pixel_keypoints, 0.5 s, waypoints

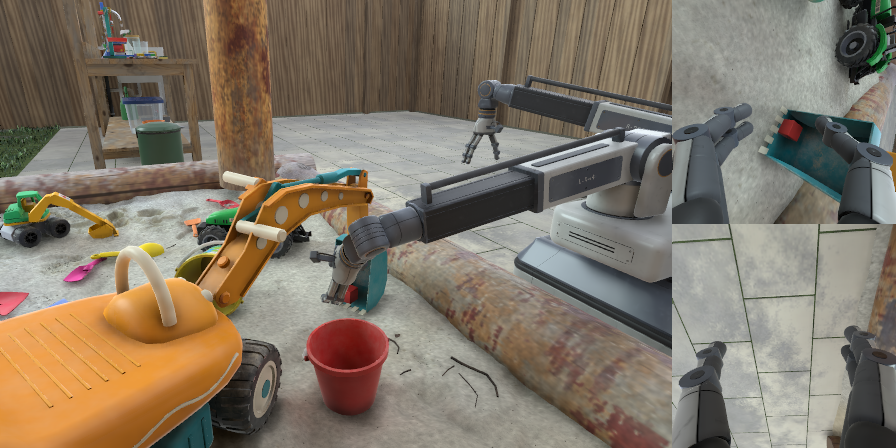R 546 -249 1622, 0 94 35, -91 15 -39, 126, tips 0 -75 146, 12 74 147, -12 74 147. L -11 133 1029, -30 44 85, 9 -87 48, 70, tips 0 44 146, 12 -43 146, -12 -43 147. Camera 601, 0 -94 -35

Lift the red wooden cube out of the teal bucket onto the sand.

R648351500 L503573539509588534487630528t500500500i500500500m500499500
